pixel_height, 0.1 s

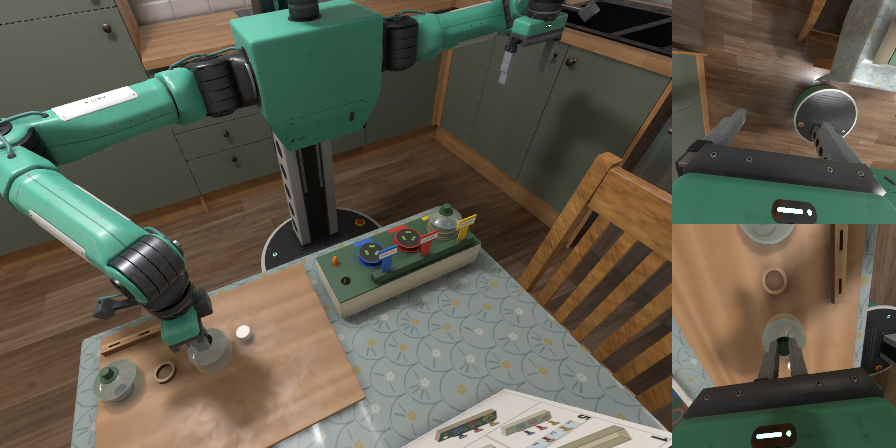R -277 561 282, 0 100 0, -40 0 91, 14. L 433 350 835, 1 100 0, -91 1 -42, 110. Camera 635, -4 71 70, 100 6 0

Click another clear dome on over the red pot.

R199337078500500500486 L523072285
